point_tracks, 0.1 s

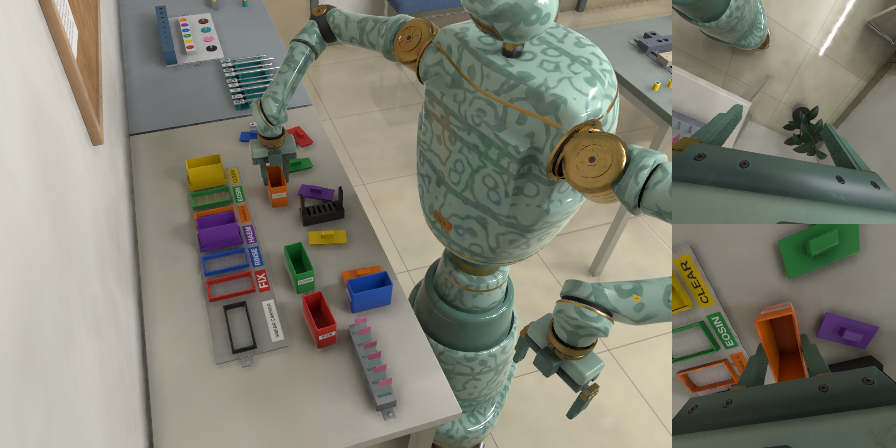R -158 -119 1496, 0 70 71, 97 -16 16, 43. L 351 265 951, -1 70 71, 53 61 -59, 110. Base. Camera 1039, 0 -70 -71
0: (271.3, 140.9, 1.411)
1: (262.9, 179.5, 1.491)
2: (286.8, 175.9, 1.501)
10: (566.4, 341.8, 0.865)
11: (575.3, 412.8, 0.912)
12: (516.9, 352.7, 0.989)
base: (0.000, 0.000, 0.000)

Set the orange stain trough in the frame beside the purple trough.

0: (270.7, 139.7, 1.407)
1: (263.0, 178.3, 1.488)
2: (285.5, 175.0, 1.497)
10: (566.4, 341.9, 0.865)
11: (575.3, 412.9, 0.912)
12: (516.8, 352.7, 0.989)
